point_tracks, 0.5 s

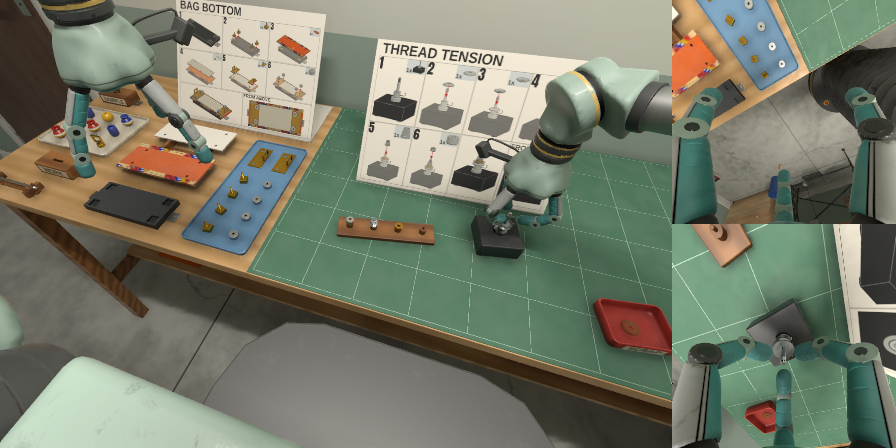R 323 -13 596, 0 64 77, 92 -31 25, 28, tips 0 -22 132, 19 10 132, -19 11 132. L -250 -112 431, 0 64 77, 95 25 -21, 142, tips 0 82 147, 71 -41 147, -71 -41 147. Base. Camera 1331, 0 -64 -77
0: (539.1, 166.6, 0.504)
1: (497.4, 220.1, 0.590)
2: (517.4, 212.3, 0.602)
3: (0.000, -0.022, 0.132)
4: (0.019, 0.010, 0.132)
5: (-0.019, 0.011, 0.132)
10: (99.8, 45.6, 0.339)
11: (201.9, 152.4, 0.414)
12: (102.5, 129.3, 0.448)
13: (0.000, 0.082, 0.147)
14: (0.071, -0.041, 0.147)
15: (-0.071, -0.041, 0.147)
base: (0.000, 0.000, 0.000)

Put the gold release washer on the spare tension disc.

0: (512.6, 150.2, 0.487)
1: (473.2, 208.0, 0.573)
2: (495.2, 200.0, 0.585)
3: (0.000, -0.023, 0.132)
10: (99.6, 45.6, 0.339)
11: (201.8, 152.4, 0.414)
12: (102.3, 129.3, 0.448)
